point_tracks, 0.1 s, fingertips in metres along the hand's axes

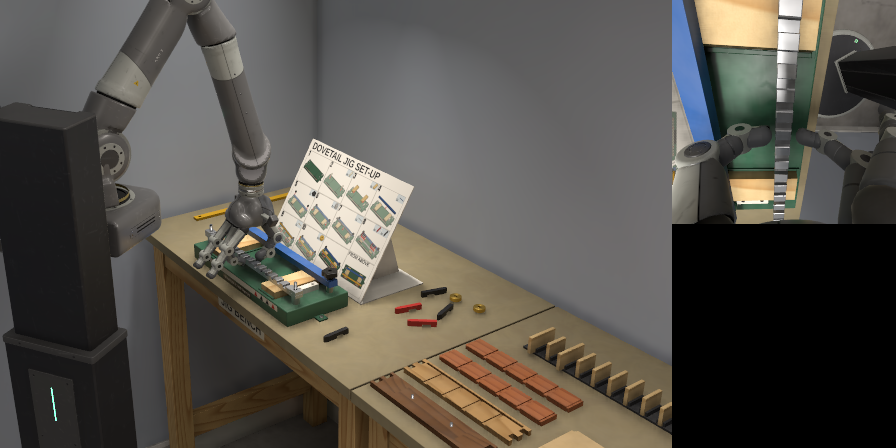R -206 90 2235, -4 92 38, -81 19 -55, 29, tips 0 -27 158, 30 121 159, 0 25 160, -30 123 159. Base. Camera 1053, 0 -91 -40
0: (249.8, 214.3, 2.190)
1: (258.0, 258.5, 2.248)
2: (240.5, 262.8, 2.221)
3 thumb: (0.000, -0.027, 0.158)
4 index: (0.030, 0.121, 0.159)
5 middle: (0.000, 0.025, 0.160)
6 ring: (-0.030, 0.123, 0.159)
base: (0.000, 0.000, 0.000)

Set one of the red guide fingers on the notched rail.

0: (249.3, 207.6, 2.182)
1: (257.6, 252.2, 2.241)
2: (240.1, 256.4, 2.214)
4 index: (0.030, 0.124, 0.157)
5 middle: (0.000, 0.026, 0.160)
6 ring: (-0.030, 0.124, 0.157)
base: (0.000, 0.000, -0.001)
